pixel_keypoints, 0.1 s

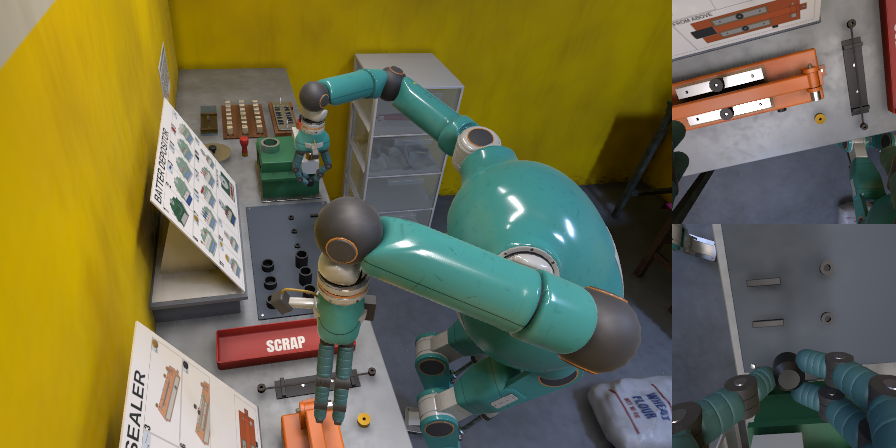R -68 -126 1316, -6 77 63, -98 7 -18, 10, tips 0 -14 145, 12 16 146, -12 12 146. L -2 188 659, -7 77 63, 8 -63 78, 126, tips 0 75 145, 12 -74 147, -12 -74 147. Base. Camera 862, 7 -77 -63

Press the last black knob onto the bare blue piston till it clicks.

R475335508477394508470395509t500521489i500482492m500483492 L504616500
